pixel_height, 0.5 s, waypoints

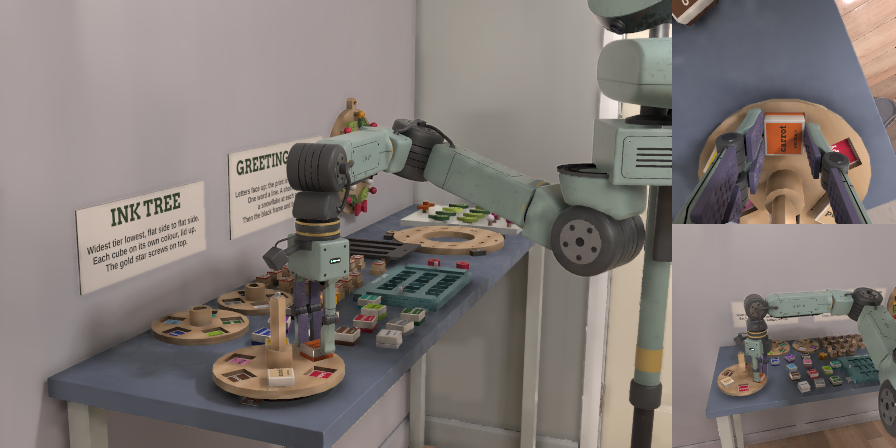R -27 395 1162, 0 100 0, 59 0 -81, 33. Camera 450, 0 19 98, 100 0 0

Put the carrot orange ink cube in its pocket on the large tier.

R317338050500501500515
